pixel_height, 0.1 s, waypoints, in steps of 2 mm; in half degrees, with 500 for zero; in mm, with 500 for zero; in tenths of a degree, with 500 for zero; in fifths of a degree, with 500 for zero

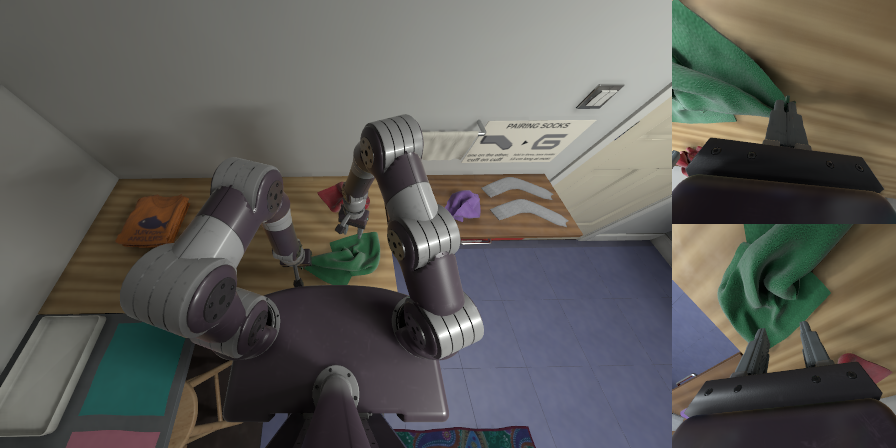R 63 742 390, 3 99 -9, -93 7 36, 44. L -124 776 279, 4 99 17, -100 4 -2, 4. Base. Head 0 60. Camera 1653, 0 87 50, 100 0 0

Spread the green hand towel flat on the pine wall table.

R349232452499499503500 L296262439494499499496 B500500500
